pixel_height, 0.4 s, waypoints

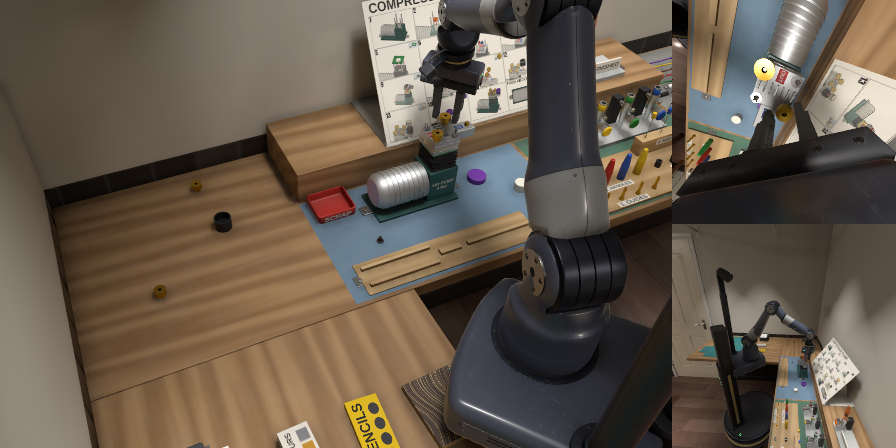R 226 779 1097, 0 100 0, -90 0 44, 30. Base. Camera 964, 0 71 71, 100 -1 0

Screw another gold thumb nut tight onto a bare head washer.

R445113185501451501470 B500500500
